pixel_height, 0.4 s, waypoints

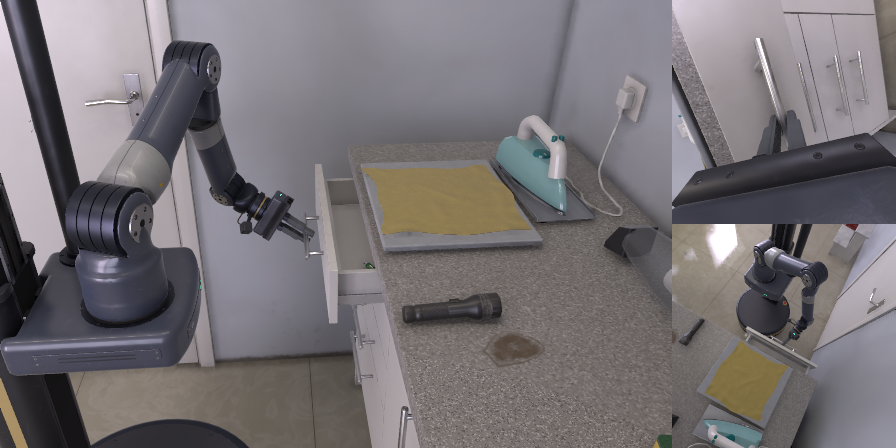R -63 787 1230, 85 49 -17, -51 86 -4, 12. Camera 821, 0 52 85, 100 -1 0

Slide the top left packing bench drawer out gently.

R253237035500500500489
